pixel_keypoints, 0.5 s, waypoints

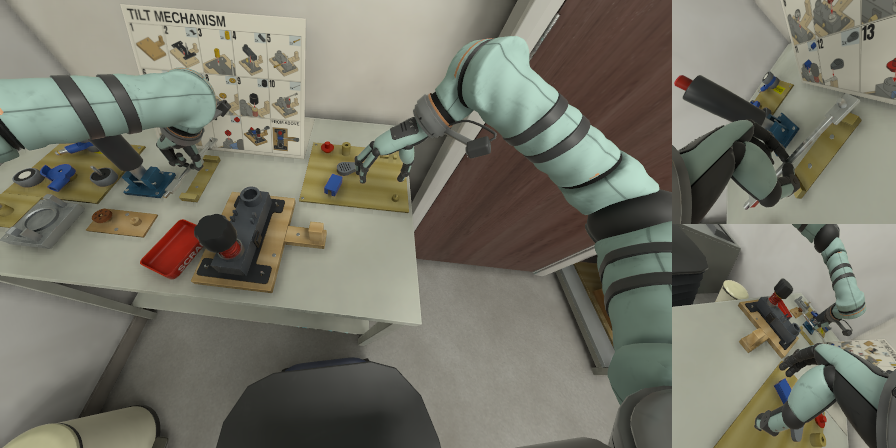R 89 -92 432, -4 53 85, -100 -3 -2, 61, tips 13 3 104, 20 76 106, 5 76 106. L -334 -125 514, -5 59 81, 98 19 -9, 0, tips 15 -29 90, 16 -45 92, 5 -36 55. Base. Head -6 42. Camera 439, 3 -53 -85

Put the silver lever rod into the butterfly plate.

R562342500567429500523426500t500500500i501500500m500500500 L344334319377426352370415370t501496498i501504498m500500500 B500500500 E500500
